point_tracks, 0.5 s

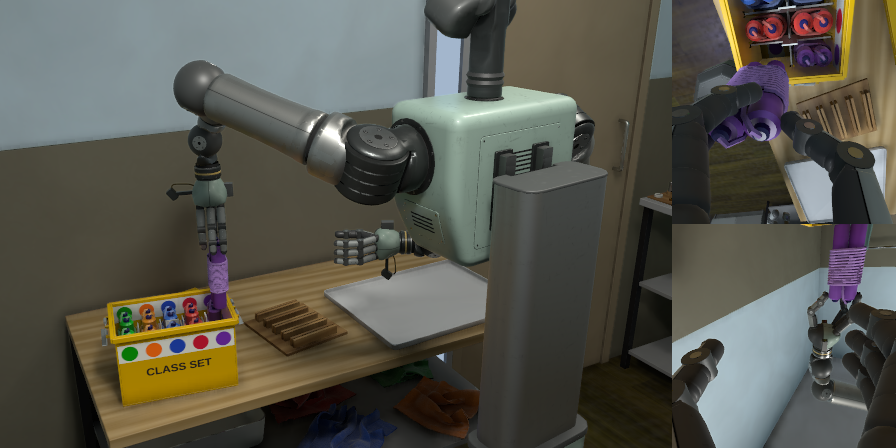R 12 48 1790, -100 1 1, -1 34 -94, 102, tips 0 -61 145, 23 59 147, 0 59 147, -23 59 147. L -286 34 1673, 3 95 31, -15 -30 94, 57, tips 0 6 143, 23 -26 147, 0 -69 146, -23 -67 146. Base. Camera 963, -1 -94 -35
0: (387.8, 241.7, 1.788)
1: (339.9, 233.3, 1.847)
2: (339.7, 251.3, 1.732)
3: (0.000, -0.061, 0.145)
4: (0.023, 0.059, 0.147)
5: (0.000, 0.059, 0.147)
6: (-0.023, 0.059, 0.147)
10: (208.3, 187.9, 1.636)
11: (212.8, 232.4, 1.709)
12: (212.4, 242.9, 1.637)
13: (0.000, 0.006, 0.143)
14: (0.023, -0.026, 0.147)
15: (0.000, -0.069, 0.146)
16: (-0.023, -0.067, 0.146)
base: (0.000, 0.000, 0.000)

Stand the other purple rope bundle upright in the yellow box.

0: (388.2, 241.7, 1.789)
1: (340.3, 233.2, 1.848)
2: (340.1, 251.2, 1.733)
10: (204.7, 190.0, 1.632)
11: (208.8, 235.5, 1.698)
12: (208.9, 244.0, 1.639)
13: (0.000, 0.000, 0.141)
15: (0.000, -0.062, 0.148)
16: (-0.023, -0.064, 0.147)
